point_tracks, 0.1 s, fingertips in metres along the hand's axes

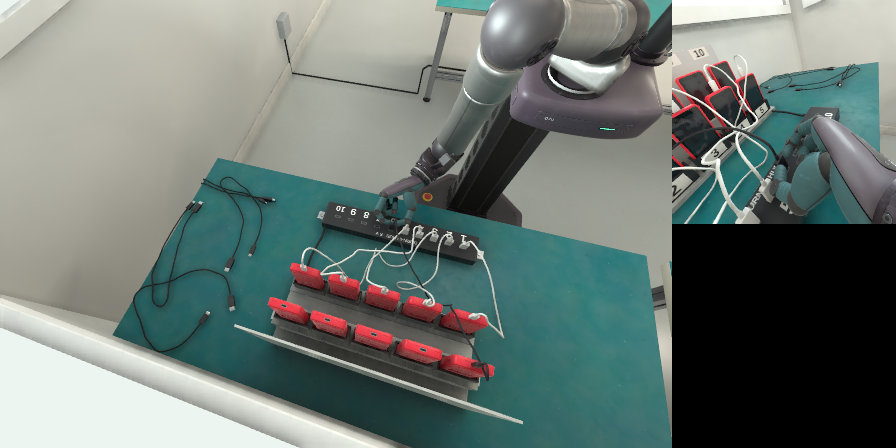R 141 6 780, -11 98 16, -99 -11 1, 5, tips 19 32 108, 19 58 109, 7 45 63, -10 43 56, -22 42 51. Base. Camera 754, -6 -45 -89
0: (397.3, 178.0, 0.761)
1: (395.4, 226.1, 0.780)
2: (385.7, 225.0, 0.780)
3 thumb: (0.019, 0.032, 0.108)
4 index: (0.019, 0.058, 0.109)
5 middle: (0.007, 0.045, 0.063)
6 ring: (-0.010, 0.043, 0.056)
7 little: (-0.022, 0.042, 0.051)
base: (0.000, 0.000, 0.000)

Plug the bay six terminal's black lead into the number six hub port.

0: (396.0, 178.6, 0.769)
1: (394.2, 226.3, 0.784)
2: (386.4, 225.5, 0.784)
3 thumb: (0.019, 0.051, 0.095)
4 index: (0.022, 0.039, 0.097)
